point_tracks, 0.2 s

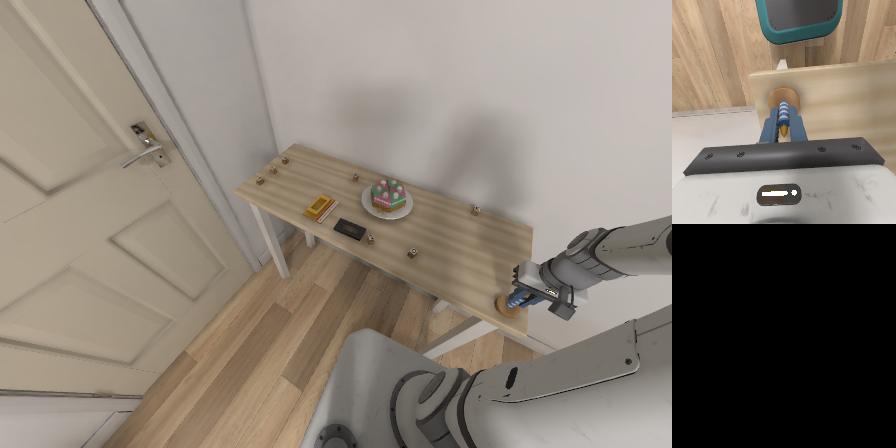R 454 188 556, 1 62 79, -86 -40 32, 13. Base. Camera 1408, 0 -63 -78
0: (555.0, 278.4, 0.462)
1: (525.5, 302.3, 0.551)
2: (510.4, 295.5, 0.561)
base: (0.000, 0.000, 0.000)

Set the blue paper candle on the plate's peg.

0: (564.1, 267.6, 0.439)
1: (531.3, 294.1, 0.528)
2: (516.5, 287.6, 0.538)
